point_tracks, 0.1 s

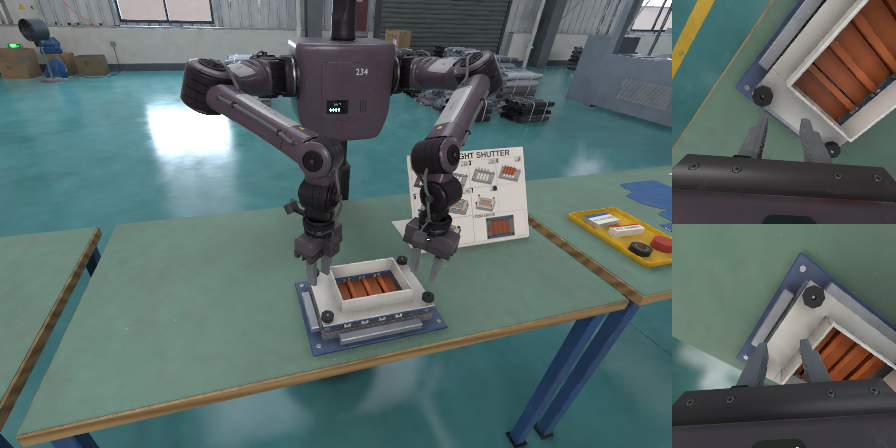R -39 116 796, -3 85 53, 59 -42 69, 38. L 208 111 819, -3 84 55, -78 -36 51, 38. Base. Camera 1449, 3 -84 -54
0: (318.2, 230.0, 0.732)
1: (310.1, 280.1, 0.776)
2: (325.8, 267.1, 0.816)
10: (432.0, 228.0, 0.754)
11: (411.8, 264.8, 0.834)
12: (434.0, 275.4, 0.804)
base: (0.000, 0.000, 0.000)

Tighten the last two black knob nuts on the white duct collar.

0: (314.0, 221.4, 0.765)
1: (307.7, 270.3, 0.809)
2: (320.2, 257.0, 0.852)
10: (438.4, 238.7, 0.732)
11: (416.5, 276.7, 0.809)
12: (440.7, 286.3, 0.783)
